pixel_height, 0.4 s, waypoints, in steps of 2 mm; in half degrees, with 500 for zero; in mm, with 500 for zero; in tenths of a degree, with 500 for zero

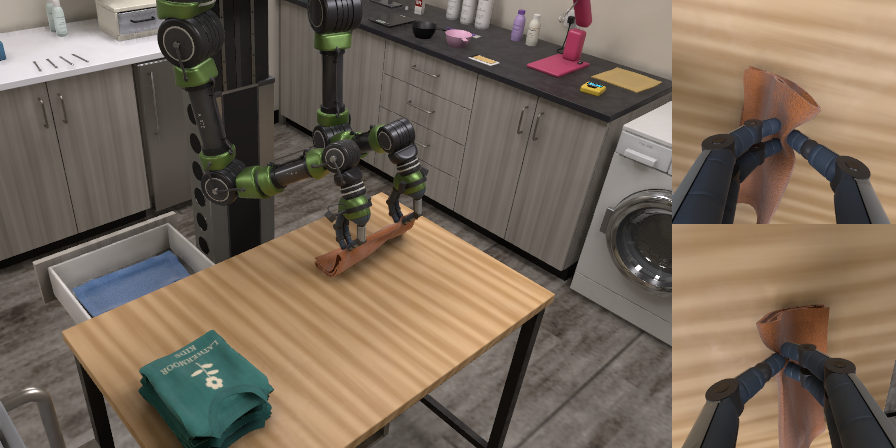R 78 930 1301, -7 99 8, -65 -10 75, 0, tips 0 -7 146, 12 5 147, -12 6 147. L 225 928 1429, -7 99 8, 75 10 -65, 4, tips 0 11 145, 12 -12 147, -12 -8 146. Base. Camera 1851, 3 56 83, 100 -5 0

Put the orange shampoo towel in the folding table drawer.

R335214497493500493501t500523487i500481490m500481490 L391190497494497493496t500480490i500516493m500517492 B500500500
